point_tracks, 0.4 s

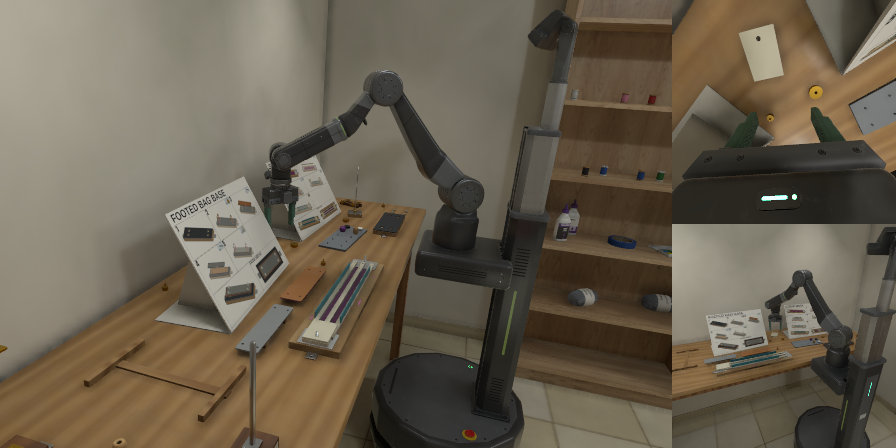R -184 -2 1493, -6 95 30, 78 -15 61, 76. Base. Camera 571, 6 -95 -31
0: (279.6, 186.5, 1.457)
1: (266.1, 224.5, 1.464)
2: (291.1, 220.2, 1.523)
base: (0.000, 0.000, 0.000)

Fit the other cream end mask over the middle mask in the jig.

0: (259.0, 185.4, 1.505)
1: (247.3, 222.7, 1.509)
2: (269.9, 217.4, 1.577)
